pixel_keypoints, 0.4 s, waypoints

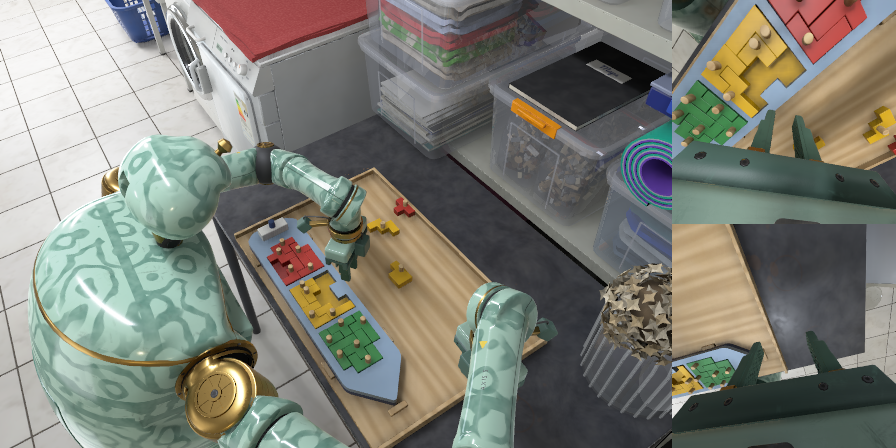R 237 263 887, 6 67 74, 46 64 -62, 60. L 28 97 1158, 7 67 74, 40 -69 60, 25. Base. Camera 1014, -7 -67 -74

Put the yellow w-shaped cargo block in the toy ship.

R653682500 L539438583541484577538505577 B500500500
